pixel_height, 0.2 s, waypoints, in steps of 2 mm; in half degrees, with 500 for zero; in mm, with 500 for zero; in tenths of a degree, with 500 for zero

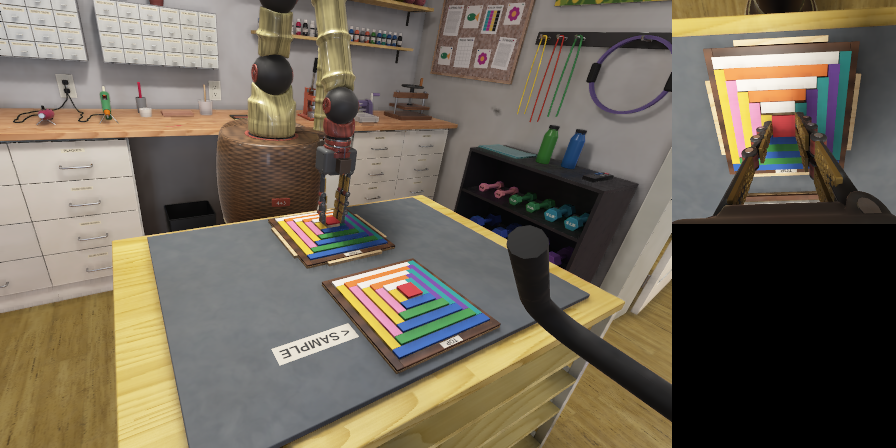R 21 388 854, 0 100 0, 87 0 50, 36. Base. Camera 1322, 4 44 90, 100 -9 0

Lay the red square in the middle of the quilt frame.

R330215464500499500494 B500499500
